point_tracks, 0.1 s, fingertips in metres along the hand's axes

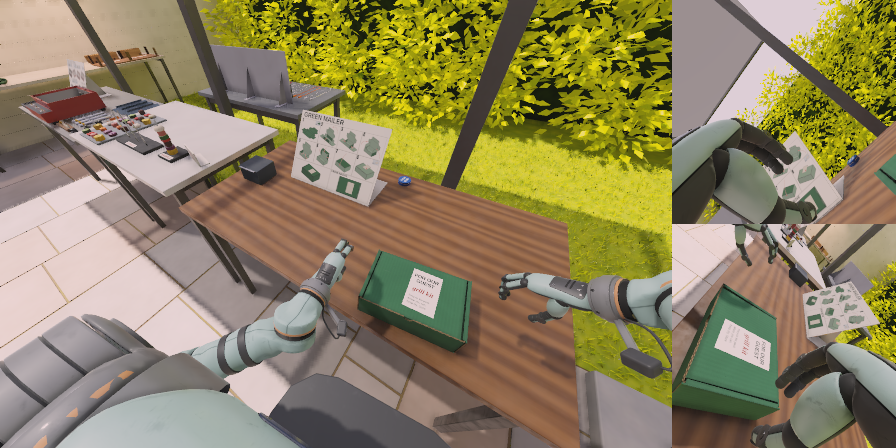R 350 156 428, 0 66 75, -57 -62 54, 40, tips 13 13 104, 18 66 105, 4 66 105. L 25 86 555, 36 -6 93, -26 95 16, 40, tips 13 -13 104, 18 -65 105, 3 -65 105. Base. Head 26 42. Camera 621, -3 -69 -72
0: (567.1, 274.0, 0.338)
1: (534.9, 317.8, 0.412)
2: (502.9, 292.2, 0.444)
3 thumb: (0.013, 0.013, 0.104)
4 index: (0.018, 0.066, 0.105)
5 middle: (0.004, 0.066, 0.105)
10: (325.8, 270.2, 0.443)
11: (341.8, 268.8, 0.560)
12: (348.2, 246.4, 0.550)
13 thumb: (0.013, -0.013, 0.104)
14 index: (0.018, -0.065, 0.105)
15 middle: (0.003, -0.065, 0.105)
base: (0.000, 0.000, 0.000)
head: (0.449, 0.734)

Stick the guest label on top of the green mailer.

0: (568.7, 273.8, 0.338)
1: (536.6, 318.4, 0.411)
2: (504.2, 292.5, 0.444)
3 thumb: (0.013, 0.012, 0.104)
10: (325.9, 270.1, 0.443)
11: (341.9, 268.7, 0.560)
12: (348.2, 246.4, 0.550)
15 middle: (0.003, -0.066, 0.105)
